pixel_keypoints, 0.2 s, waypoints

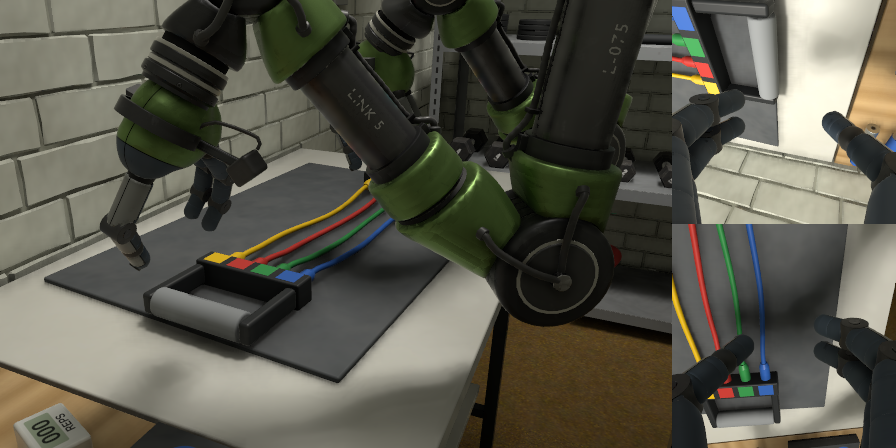R 55 -83 770, 2 95 32, 90 13 -42, 46, tips 0 -32 145, 12 31 147, -12 31 147. L -150 7 537, -18 72 67, -55 50 -67, 59, tips 0 39 145, 12 -37 147, -12 -38 146. Base. Camera 349, 1 -93 -36

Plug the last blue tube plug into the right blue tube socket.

R544263506520400507569406505t500500500i500500500m500500500 L335348501300547497368478503t500501500i500499500m500500500 B500500500
